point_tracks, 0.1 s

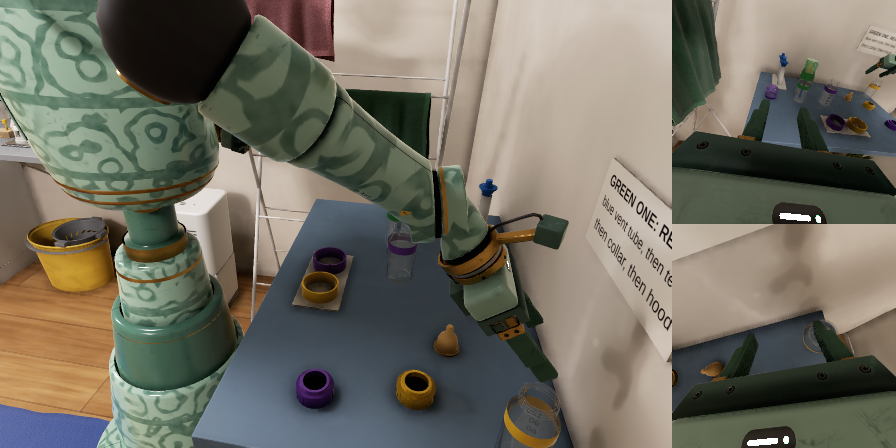R 233 136 498, 62 75 23, -24 46 -86, 78. L -141 -193 1031, 95 28 -14, -27 46 -85, 40. Base. Camera 502, 2 -88 -48
0: (479.8, 264.9, 0.471)
1: (529.3, 313.2, 0.540)
2: (543.0, 372.1, 0.456)
10: (230.9, 130.0, 1.048)
11: (271.7, 146.6, 1.006)
12: (281.1, 138.9, 1.056)
base: (0.000, 0.000, 0.000)

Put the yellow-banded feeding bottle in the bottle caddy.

0: (484.4, 283.5, 0.443)
1: (539.0, 335.0, 0.508)
2: (549.2, 401.3, 0.426)
10: (230.8, 130.0, 1.048)
11: (271.7, 146.6, 1.006)
12: (281.1, 138.9, 1.056)
